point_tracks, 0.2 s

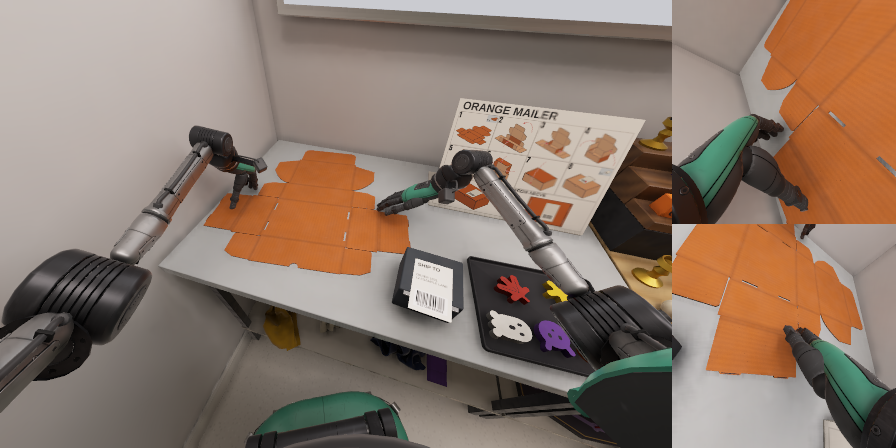R 216 -6 639, 14 74 66, -82 -29 50, 29, tips 55 104 75, 27 143 96, 4 153 102, -17 144 98, -39 121 88. L -276 -88 673, -27 73 63, -21 59 -78, 96, tips 15 12 123, 21 -106 124, 4 -106 125, -13 -107 122, -28 -104 102. Base. Head -9 40. Camera 1279, 2 -67 -74
0: (415.0, 185.0, 0.560)
1: (419.4, 223.3, 0.627)
2: (402.4, 218.3, 0.652)
3: (0.055, 0.104, 0.075)
4: (0.027, 0.143, 0.096)
5: (0.004, 0.153, 0.102)
6: (-0.017, 0.144, 0.098)
7: (-0.039, 0.121, 0.088)
10: (243.6, 157.4, 0.598)
11: (232.0, 204.0, 0.628)
12: (252.7, 185.1, 0.719)
13: (0.015, 0.012, 0.123)
14: (0.021, -0.106, 0.124)
15: (0.004, -0.106, 0.125)
16: (-0.013, -0.107, 0.122)
17: (-0.028, -0.104, 0.102)
base: (0.000, 0.000, 0.000)
head: (-0.157, 0.694)

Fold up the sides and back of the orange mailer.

0: (414.4, 187.3, 0.564)
1: (418.8, 225.0, 0.632)
2: (401.9, 220.0, 0.656)
7: (-0.040, 0.123, 0.085)
10: (244.3, 159.5, 0.603)
11: (232.8, 205.6, 0.633)
12: (253.3, 186.6, 0.723)
head: (-0.156, 0.693)
